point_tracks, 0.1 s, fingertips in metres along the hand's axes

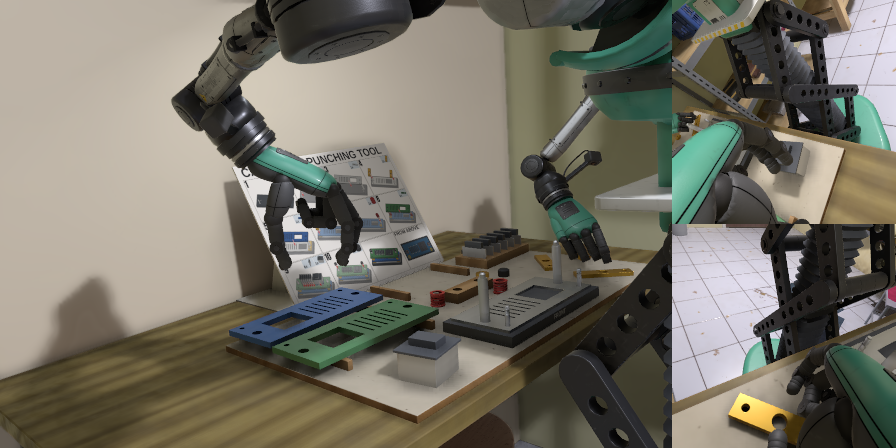R 510 71 1217, 50 86 12, -10 20 -97, 21, tips 17 22 106, 17 72 108, 6 43 74, -10 40 66, -21 39 60. L -27 38 761, 8 98 18, -99 10 -5, 52, tips 15 -13 124, 24 -81 126, 6 -81 125, -10 -40 66, -21 -39 59. Base. Camera 1178, -9 -98 -18
0: (574.3, 206.2, 1.202)
1: (599.3, 257.7, 1.237)
2: (606.0, 263.3, 1.197)
3 thumb: (0.017, 0.022, 0.106)
4 index: (0.017, 0.072, 0.108)
5 middle: (0.006, 0.043, 0.074)
6 ring: (-0.010, 0.040, 0.066)
7 little: (-0.021, 0.039, 0.060)
10: (303.0, 154.0, 0.739)
11: (282.2, 257.5, 0.759)
12: (342.6, 251.6, 0.763)
13 thumb: (0.015, -0.013, 0.124)
14 index: (0.024, -0.081, 0.126)
15 middle: (0.006, -0.081, 0.125)
16 ring: (-0.010, -0.040, 0.066)
17 little: (-0.021, -0.039, 0.059)
base: (0.000, 0.000, 0.000)

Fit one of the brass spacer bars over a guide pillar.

0: (574.3, 206.2, 1.202)
1: (599.4, 257.8, 1.237)
2: (606.1, 263.3, 1.197)
3 thumb: (0.017, 0.021, 0.106)
7 little: (-0.021, 0.039, 0.059)
10: (303.0, 153.8, 0.739)
11: (282.0, 257.4, 0.759)
12: (342.9, 251.4, 0.763)
13 thumb: (0.015, -0.013, 0.125)
15 middle: (0.006, -0.080, 0.125)
